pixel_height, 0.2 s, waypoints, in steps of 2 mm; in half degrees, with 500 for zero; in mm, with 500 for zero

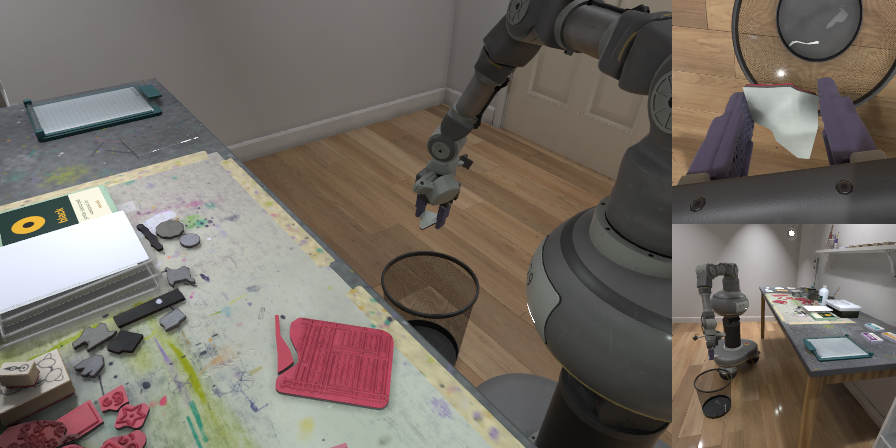R 226 724 1043, -4 99 15, 74 13 -66, 49. Camera 1215, -1 58 81, 100 1 0

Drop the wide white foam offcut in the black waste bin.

R433235200502500501499
